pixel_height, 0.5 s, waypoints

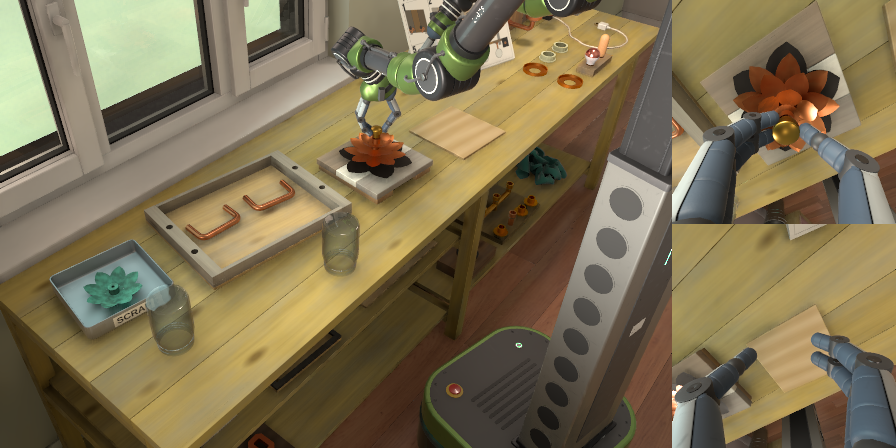R 302 890 1761, 0 100 0, 94 0 33, 59, tips 0 -39 145, 12 38 147, -12 37 147. L 111 927 1483, -1 100 0, 99 1 16, 22, tips 0 24 144, 12 -14 146, -12 -16 147. Base. Camera 1059, 1 64 76, 100 -1 0

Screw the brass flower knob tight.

R438064169500500500501t500500500i500501500m500500500 L375127132499638499485t500497500i500503500m500505499 B500500500
